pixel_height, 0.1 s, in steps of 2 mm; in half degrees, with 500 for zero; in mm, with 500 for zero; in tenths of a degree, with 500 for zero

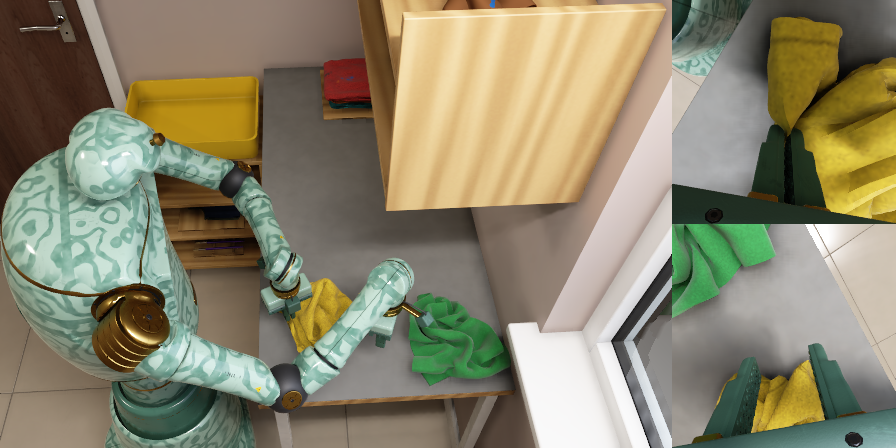R 103 1244 685, -1 100 0, -29 0 -96, 40. L -116 1357 798, 0 100 1, 89 -1 45, 3. Base. Camera 2193, 0 78 62, 100 0 0

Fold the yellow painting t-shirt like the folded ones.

R383332475 L288304437500500500497 B500500500
